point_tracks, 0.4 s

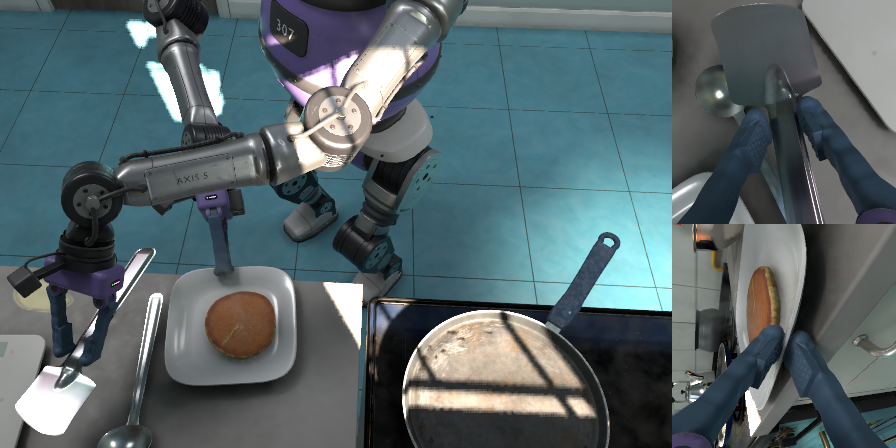R -176 70 928, 18 96 -23, -6 24 97, 3. L -335 161 764, -20 95 26, -95 -25 19, 22. Camera 829, 0 -56 -83
0: (213.1, 195.1, 0.956)
1: (222.2, 266.0, 0.917)
2: (224.1, 268.4, 0.939)
10: (84.6, 261.3, 0.733)
11: (62.4, 342.7, 0.768)
12: (90.6, 352.1, 0.760)

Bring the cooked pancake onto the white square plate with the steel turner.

0: (213.1, 194.9, 0.956)
1: (222.1, 265.9, 0.918)
2: (223.7, 268.1, 0.938)
10: (87.6, 287.2, 0.787)
11: (73.2, 366.7, 0.815)
12: (86.4, 370.4, 0.812)
